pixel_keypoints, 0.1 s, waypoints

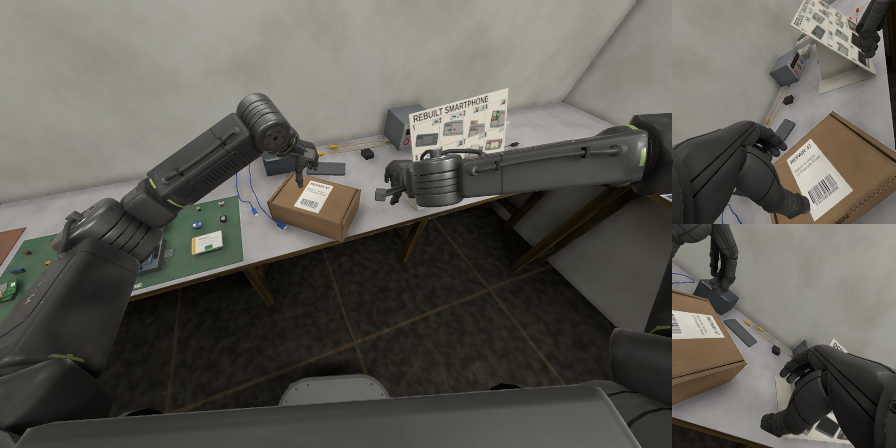R 132 -81 536, -2 40 91, -5 -91 40, 49, tips 13 9 105, 17 71 105, 4 71 105, -10 72 102, -23 73 92. L -72 -124 566, 0 63 78, -37 72 -58, 60, tips 13 -3 105, 18 -76 106, 3 -76 105, -11 -76 102, -23 -77 91. Base. Camera 539, 0 -63 -78

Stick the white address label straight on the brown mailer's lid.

done
